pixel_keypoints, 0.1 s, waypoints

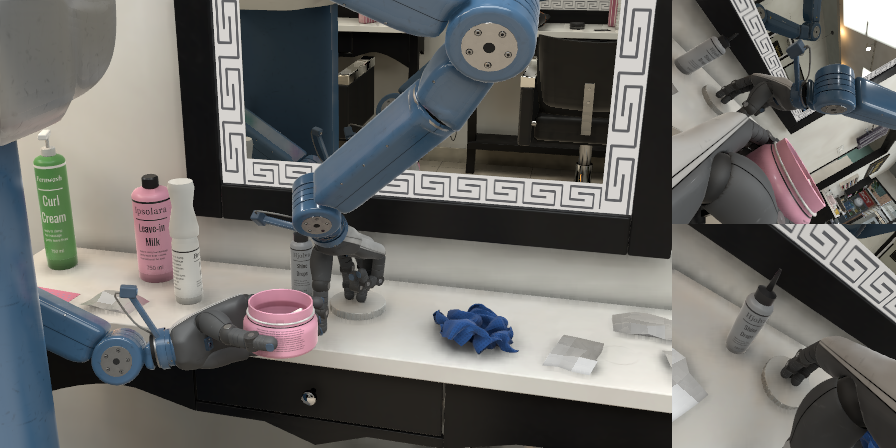R 6 153 1606, 1 93 36, 44 -33 84, 123, tips 22 -6 176, 34 139 178, 9 138 178, -14 57 94, -30 55 85. L -75 158 1359, 86 3 -51, -49 31 -81, 109, tips 22 -3 178, 30 -142 179, 5 -126 179, -18 -132 172, -39 -129 154. Camera 746, -1 -94 -35

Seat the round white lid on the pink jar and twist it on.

R503527501487640501519596499t500499500i500501500m500498501r500500499l500500500 L391639500431673505471629496t501481502i499511503m500508500r500500500l499495498
